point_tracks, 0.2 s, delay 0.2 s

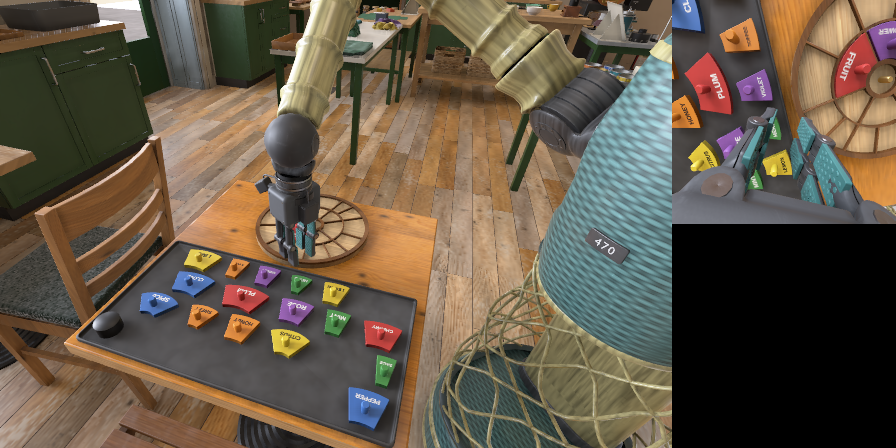R -78 49 708, -3 79 61, 73 -40 55, 30. Base. Camera 1299, 3 -79 -61
0: (293.9, 197.5, 0.634)
1: (286.2, 252.7, 0.694)
2: (305.9, 241.8, 0.721)
base: (0.000, 0.000, 0.000)

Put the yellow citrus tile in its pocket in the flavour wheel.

0: (288.5, 237.5, 0.544)
1: (280.1, 297.3, 0.603)
2: (303.0, 283.1, 0.631)
base: (0.000, 0.000, 0.001)
